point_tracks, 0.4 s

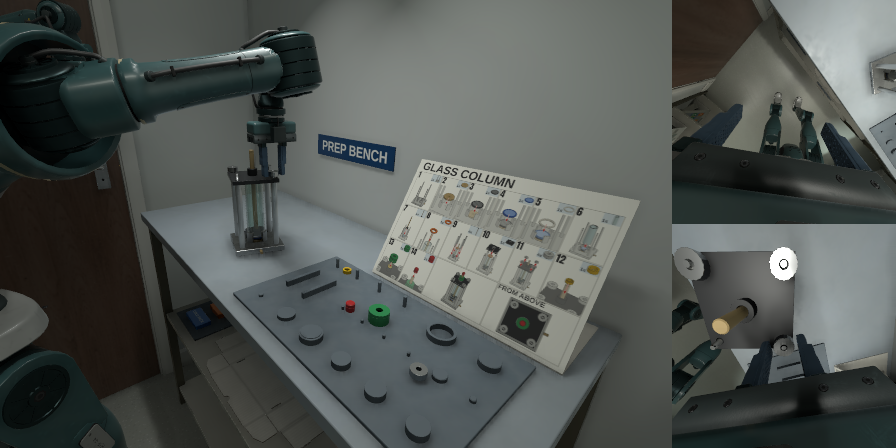R -159 -135 878, -3 93 36, 82 -19 54, 35. L -616 -260 835, -3 93 36, 97 12 -22, 110. Base. Camera 412, 3 -93 -36
0: (270.5, 120.9, 0.834)
1: (262.3, 171.0, 0.863)
2: (282.1, 168.8, 0.893)
10: (68.4, 60.9, 0.793)
11: (102.6, 116.7, 0.821)
12: (59.5, 114.3, 0.850)
base: (0.000, 0.000, 0.000)

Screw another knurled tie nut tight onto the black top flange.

0: (270.3, 121.2, 0.836)
1: (264.1, 171.9, 0.858)
2: (279.7, 168.5, 0.900)
